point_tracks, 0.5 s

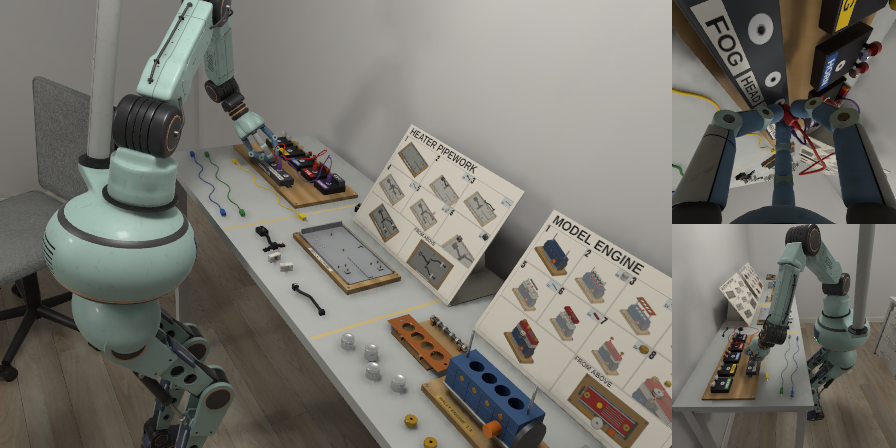R -198 -203 1886, 56 80 22, 79 -43 -43, 12, tips 0 -9 144, 15 8 146, -14 7 146. Base. Camera 807, 9 -87 -48
0: (246.5, 123.0, 1.860)
1: (265.8, 158.6, 1.893)
2: (273.7, 153.5, 1.879)
3: (0.000, -0.009, 0.144)
4: (0.015, 0.008, 0.146)
5: (-0.014, 0.007, 0.146)
base: (0.000, 0.000, 0.000)

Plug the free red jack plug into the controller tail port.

0: (248.6, 120.0, 1.853)
1: (265.0, 157.1, 1.892)
2: (275.7, 151.1, 1.874)
3: (0.000, -0.018, 0.146)
4: (0.018, 0.010, 0.146)
5: (-0.017, 0.010, 0.147)
